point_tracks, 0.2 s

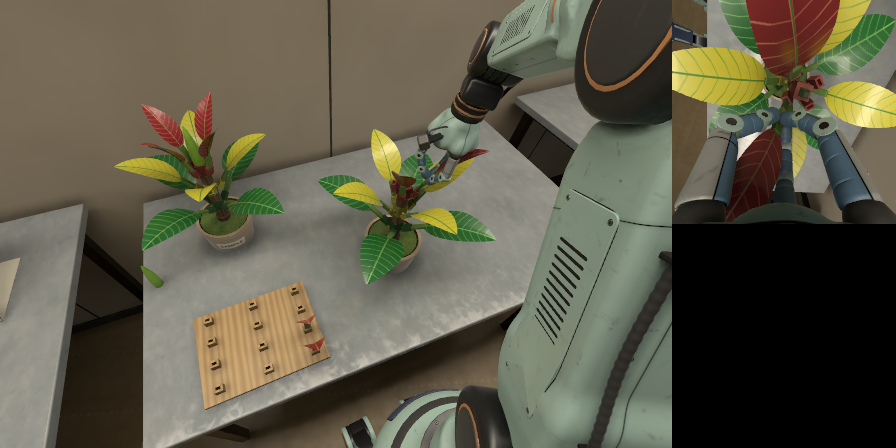R 198 -105 662, -19 58 79, -9 -81 58, 4, tips 0 -14 146, 3 1 144, -10 7 146. Base. Head -20 53. Camera 811, 0 -60 -80
0: (456.6, 126.8, 0.567)
1: (430.0, 177.5, 0.655)
2: (427.1, 169.5, 0.669)
3: (0.000, -0.014, 0.146)
4: (0.003, 0.001, 0.144)
5: (-0.010, 0.007, 0.146)
base: (0.000, 0.000, 0.000)
head: (-0.352, 0.921)

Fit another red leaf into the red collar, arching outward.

0: (456.9, 127.4, 0.569)
1: (430.1, 177.3, 0.659)
2: (427.6, 170.5, 0.670)
3: (0.000, -0.008, 0.143)
4: (-0.001, -0.001, 0.142)
5: (-0.004, 0.001, 0.142)
